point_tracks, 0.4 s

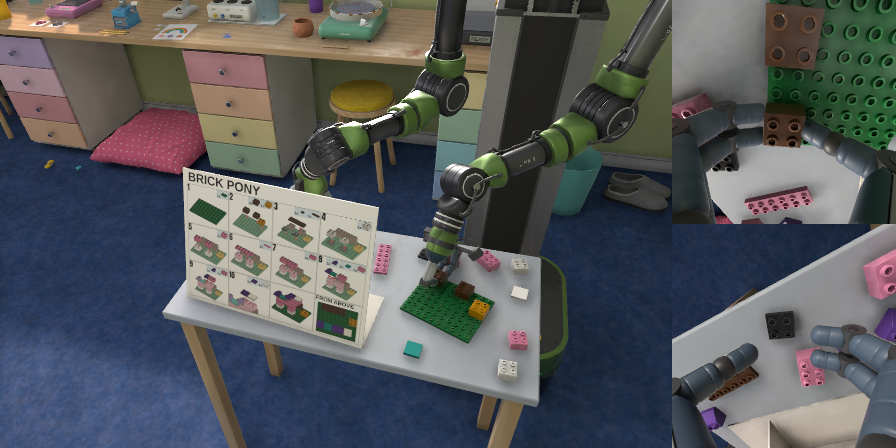R -56 -17 1266, 5 77 64, 78 38 -51, 43, tips 0 -30 130, 12 30 131, -12 30 131. L 229 124 1128, 6 76 65, -61 55 -58, 27, tips 0 22 128, 12 -22 130, -12 -22 130. Base. Camera 848, -5 -76 -65
0: (308.8, 176.7, 1.189)
1: (303.3, 211.6, 1.282)
2: (322.2, 220.8, 1.250)
3: (0.000, -0.030, 0.130)
4: (0.012, 0.030, 0.131)
5: (-0.012, 0.030, 0.131)
10: (441.7, 239.1, 1.049)
11: (432.2, 285.0, 1.114)
12: (442.4, 272.3, 1.141)
13: (0.000, 0.022, 0.128)
14: (0.012, -0.022, 0.130)
15: (-0.012, -0.022, 0.130)
base: (0.000, 0.000, 0.000)

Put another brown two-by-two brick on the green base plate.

0: (308.4, 176.8, 1.189)
1: (303.0, 211.6, 1.282)
2: (321.9, 220.9, 1.250)
5: (-0.012, 0.029, 0.131)
10: (441.6, 241.3, 1.054)
11: (433.9, 284.8, 1.123)
12: (440.8, 276.1, 1.141)
13: (0.000, 0.017, 0.126)
14: (0.012, -0.017, 0.128)
15: (-0.012, -0.018, 0.129)
